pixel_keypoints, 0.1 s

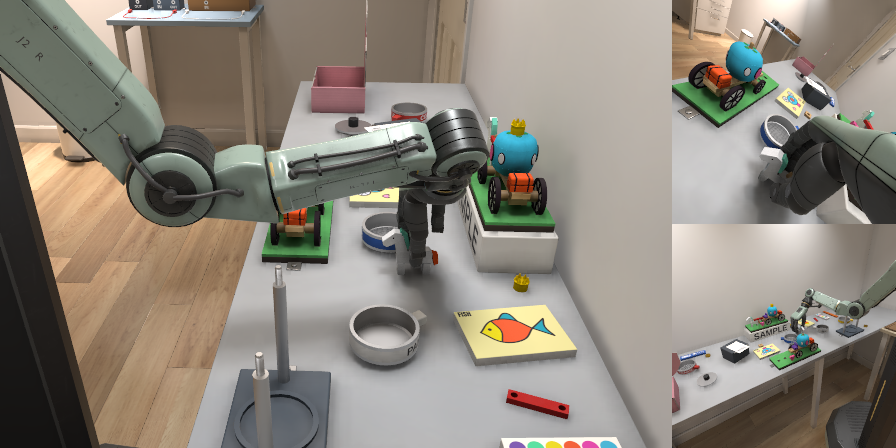R 124 42 976, -1 87 49, -1 -49 87, 26, tips 19 34 149, 30 79 150, 8 79 150, -13 48 79. Base. Camera 558, 0 -87 -49

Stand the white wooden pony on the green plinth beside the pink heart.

R582436500578548502574527498t500502500i500498500m500498500r500500500 B500500500
